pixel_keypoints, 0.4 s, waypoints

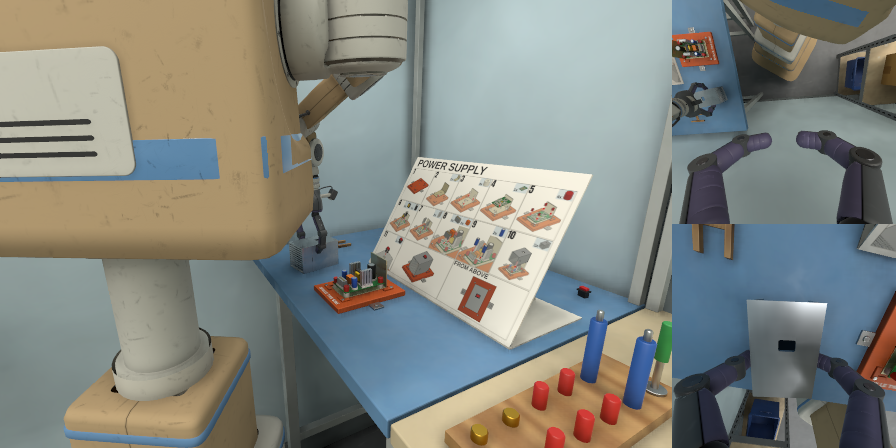R -65 56 907, 3 96 27, 58 20 -79, 60, tips 0 -39 141, 0 38 141. L -362 -254 663, 3 96 27, -91 13 -39, 25, tips 0 21 130, 0 -20 130. Base. Camera 350, -3 -96 -27

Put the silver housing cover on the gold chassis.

R472457496467521490481530502t500538484i500447472 L295189500295296502318296498t500501500i500500500 B500500500
